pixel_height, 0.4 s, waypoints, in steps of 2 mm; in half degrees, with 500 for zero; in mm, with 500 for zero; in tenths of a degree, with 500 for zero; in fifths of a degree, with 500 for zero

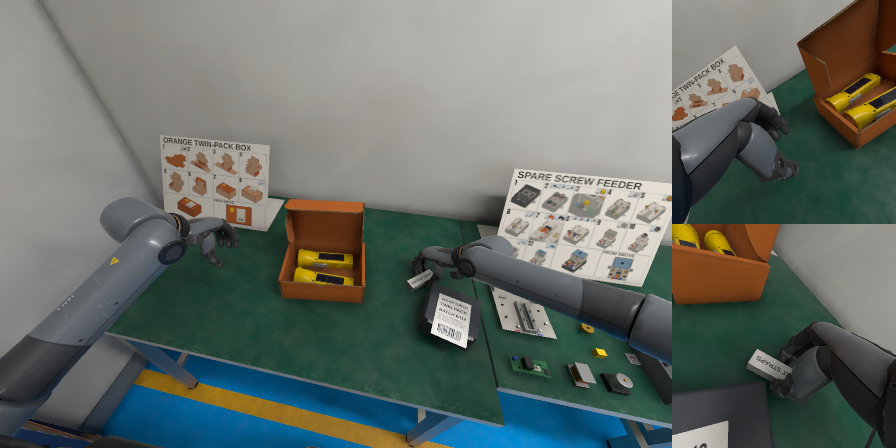R 261 625 440, -15 99 -8, -48 0 88, 24, tips 17 24 124, 25 65 125, 6 65 125, -14 65 121. L -272 470 401, 14 99 -2, -17 1 -99, 44, tips 17 -16 124, 26 -77 125, 6 -77 125, -15 -77 121. Base. Head 9 43. Camera 1444, 0 68 73, 100 0 0

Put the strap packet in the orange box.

R426259453500503501485t501508498i499495499m500499499r500500500 L225252487500500500499t500500500i500500500m500500500r500500500 B500500500 E501500
